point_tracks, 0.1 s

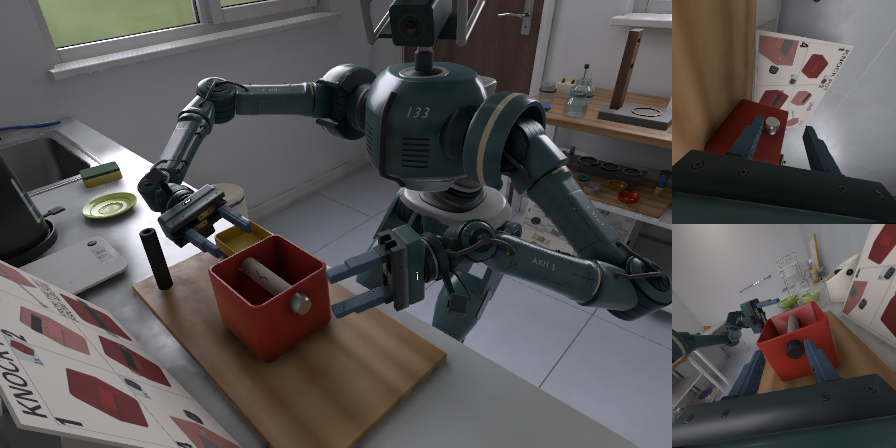R -172 22 729, 76 40 -52, -65 58 -49, 55. L 4 92 603, -92 32 -25, -12 -80 -58, 55. Base. Camera 512, -7 -84 -53
0: (186.0, 208.5, 0.791)
1: (246.3, 223.3, 0.748)
2: (210.9, 250.9, 0.710)
10: (415.7, 261.3, 0.633)
11: (334.6, 270.6, 0.581)
12: (341.0, 310.6, 0.625)
base: (0.000, 0.000, 0.000)

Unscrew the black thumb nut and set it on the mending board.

0: (192.8, 221.0, 0.804)
1: (247.2, 234.7, 0.746)
2: (211.4, 264.2, 0.717)
10: (407.4, 267.6, 0.640)
11: (326.7, 277.7, 0.588)
12: (333.7, 316.6, 0.633)
